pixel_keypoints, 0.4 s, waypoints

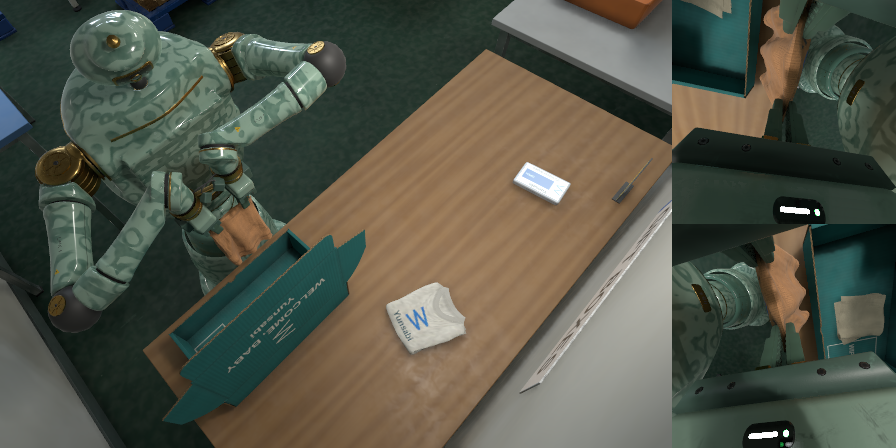R -295 7 1073, 23 36 91, 70 59 -40, 7. L -234 -56 1101, 7 49 87, -70 -59 40, 7. Base. Camera 1128, -9 -48 -87

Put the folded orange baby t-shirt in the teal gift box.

R402548504422565502426573504 L439495503448526502453533504 B500500500
